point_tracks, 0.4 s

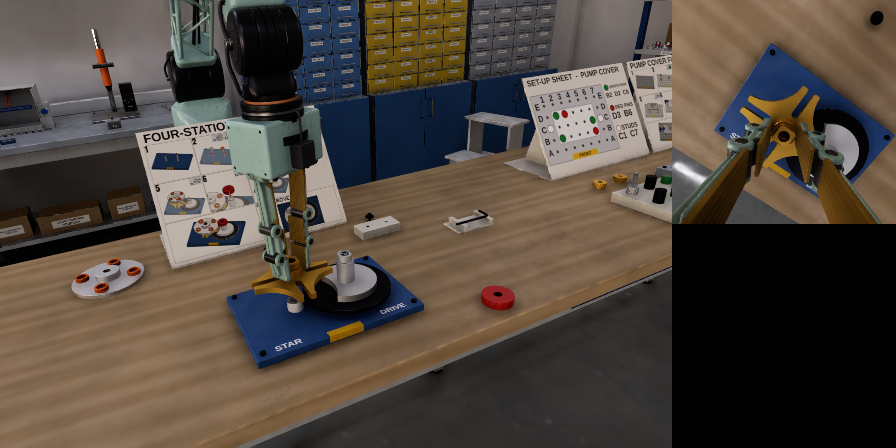R -75 59 776, 6 90 43, 60 -37 71, 35. Camera 494, -6 -90 -43
0: (281.5, 190.8, 0.725)
1: (278.1, 265.7, 0.756)
2: (300.5, 251.4, 0.795)

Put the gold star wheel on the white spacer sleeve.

0: (283.0, 204.3, 0.735)
1: (282.4, 275.7, 0.771)
2: (298.9, 264.6, 0.800)
